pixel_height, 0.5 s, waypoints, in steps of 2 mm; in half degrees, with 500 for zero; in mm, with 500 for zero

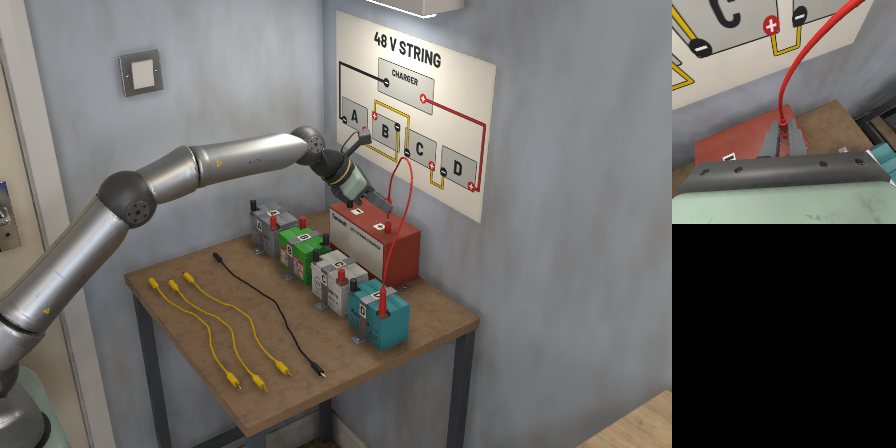R 97 729 1379, 71 68 18, 25 1 -97, 11. Camera 1722, 0 49 87, 100 1 0

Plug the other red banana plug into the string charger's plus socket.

R384206494499499499489
